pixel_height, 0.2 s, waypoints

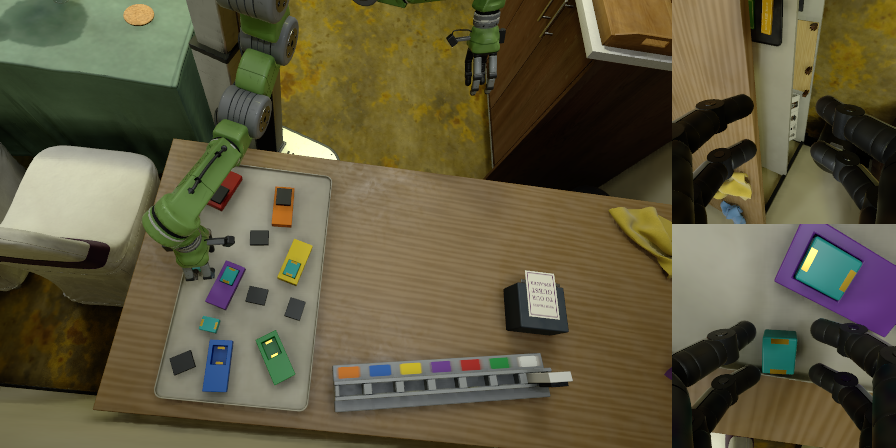R -224 919 268, 1 100 1, 12 1 -99, 37, tips 18 -26 147, 18 26 147, -18 26 147, -18 -26 147. L 458 791 735, 20 88 -43, 8 43 90, 42, tips 19 29 147, 18 -29 147, -18 -28 147, -18 29 147. Base. Camera 981, 9 92 37, 100 -10 0

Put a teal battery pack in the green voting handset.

R194259057499509501501t500500500i500500500m500500500r500500500 L477084190500500500501t500500500i500500500m500500500r500500500
